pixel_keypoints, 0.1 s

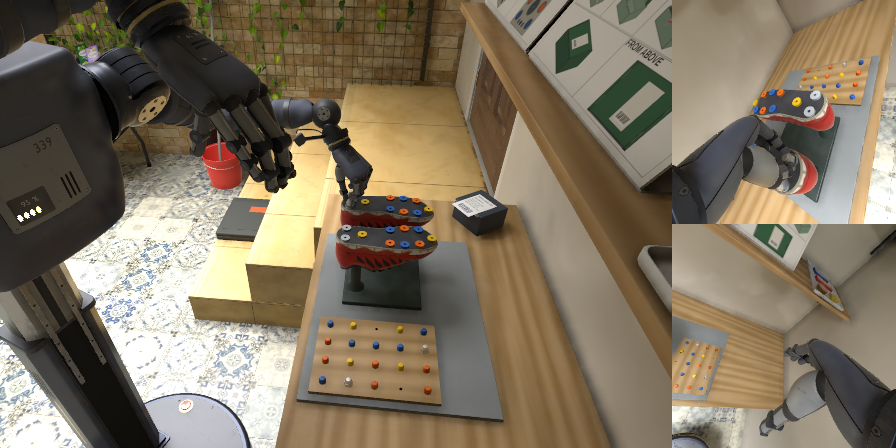R -105 -72 469, 0 79 61, 89 28 -35, 96, tips 15 -12 123, 21 106 124, 4 106 125, -13 107 122, -28 104 102. L 36 -61 1100, 0 79 62, -68 -45 57, 4, tips 15 -33 124, 16 -59 126, 7 -45 62, -10 -42 56, -22 -41 51. Base. Camera 843, 0 -79 -61

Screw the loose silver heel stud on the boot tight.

R386229500 L513402501512461500513466502t502490497i502513496m500500500r499498499l500499500 B500500500
